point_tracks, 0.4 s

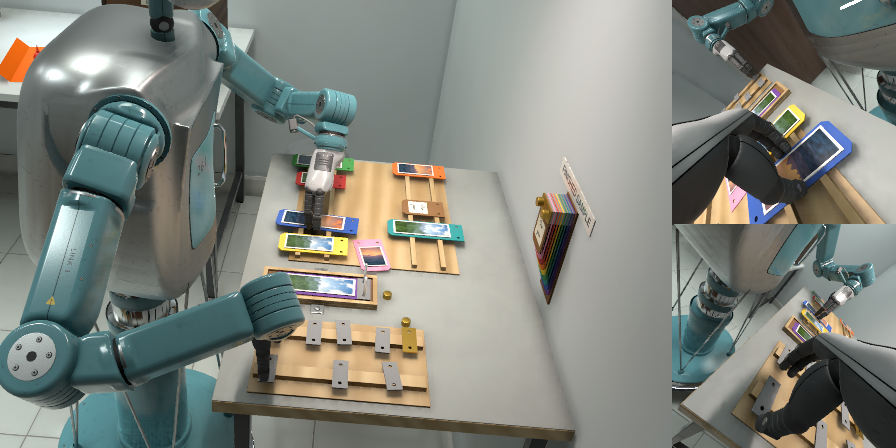R -104 198 1057, -8 81 58, 5 -58 81, 65, tips 15 6 124, 21 87 125, 4 87 125. L -43 -16 1412, -8 82 56, 12 -55 83, 41, tips 15 -18 125, 21 -74 125, 4 -76 125. Base. Camera 808, 7 -82 -56
0: (268.3, 293.5, 0.988)
1: (263.0, 373.9, 1.022)
2: (270.1, 332.9, 1.092)
3: (0.015, 0.006, 0.124)
4: (0.021, 0.087, 0.125)
5: (0.004, 0.087, 0.125)
10: (317.3, 163.5, 1.345)
11: (315.8, 207.0, 1.438)
12: (311.5, 223.3, 1.387)
13: (0.015, -0.018, 0.125)
14: (0.021, -0.074, 0.125)
15: (0.004, -0.076, 0.125)
base: (0.000, 0.000, 0.000)

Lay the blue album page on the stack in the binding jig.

0: (268.5, 293.5, 0.988)
1: (263.2, 373.8, 1.023)
2: (270.2, 333.0, 1.092)
3: (0.015, 0.007, 0.124)
4: (0.021, 0.088, 0.126)
10: (317.5, 162.8, 1.344)
11: (316.7, 203.4, 1.446)
12: (310.7, 225.8, 1.377)
13: (0.015, -0.006, 0.124)
14: (0.021, -0.087, 0.125)
15: (0.004, -0.086, 0.125)
